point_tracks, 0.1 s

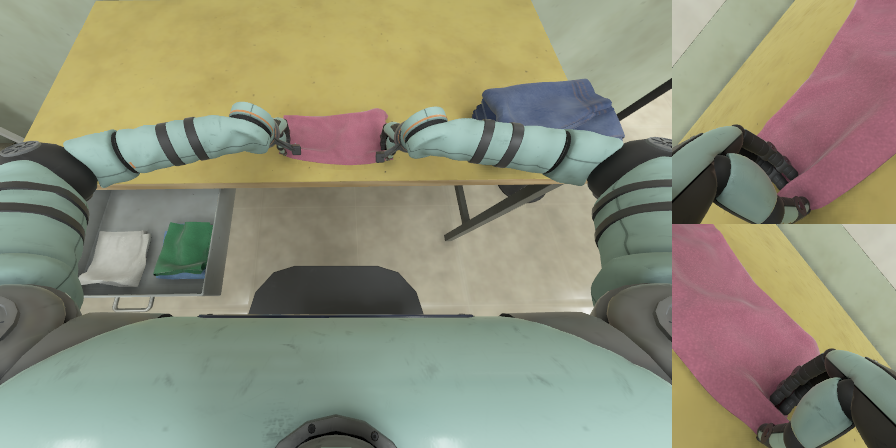R 134 -196 602, 0 31 95, -17 -94 31, 19, tips 12 21 104, 18 52 105, 3 52 105. L -137 -208 606, 0 31 95, -7 95 -31, 16, tips 13 -23 104, 18 -52 105, 3 -52 105. Base. Head 0 63. Camera 1321, 0 -32 -95
0: (396.9, 115.6, 0.488)
1: (386.8, 156.0, 0.596)
2: (383.4, 143.9, 0.608)
3: (0.012, 0.021, 0.104)
4: (0.018, 0.052, 0.105)
5: (0.003, 0.052, 0.105)
10: (272.5, 110.8, 0.491)
11: (283.2, 151.4, 0.600)
12: (285.1, 140.0, 0.611)
13: (0.013, -0.023, 0.104)
14: (0.018, -0.052, 0.105)
15: (0.003, -0.052, 0.105)
base: (0.000, 0.000, 0.000)
head: (-0.001, 1.100)

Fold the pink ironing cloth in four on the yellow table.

0: (396.5, 115.5, 0.492)
1: (386.1, 154.2, 0.601)
2: (383.6, 145.0, 0.610)
3: (0.012, 0.026, 0.104)
4: (0.018, 0.047, 0.105)
5: (0.003, 0.047, 0.105)
10: (273.0, 110.5, 0.495)
11: (283.7, 149.8, 0.605)
12: (285.2, 140.9, 0.614)
13: (0.013, -0.027, 0.104)
14: (0.018, -0.047, 0.105)
15: (0.003, -0.047, 0.105)
head: (-0.002, 1.099)
